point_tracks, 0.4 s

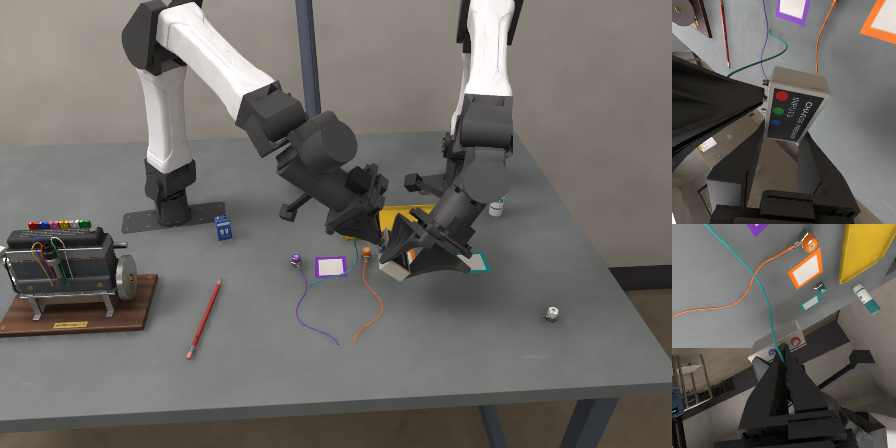R 58 21 882, 78 50 39, 21 -78 59, 5. L 92 61 862, -58 80 14, 78 50 38, 43. Camera 656, -1 -80 -59
0: (311.5, 196.5, 0.835)
1: (371.2, 243.0, 0.874)
2: (374.0, 230.0, 0.889)
10: (443.8, 199.7, 0.844)
11: (410.6, 273.1, 0.874)
12: (379.8, 253.3, 0.849)

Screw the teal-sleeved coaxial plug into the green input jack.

0: (311.7, 195.9, 0.836)
1: (368.4, 241.7, 0.884)
2: (377.3, 230.3, 0.880)
10: (443.8, 199.8, 0.844)
11: (408.3, 271.6, 0.872)
12: (382.3, 254.9, 0.851)
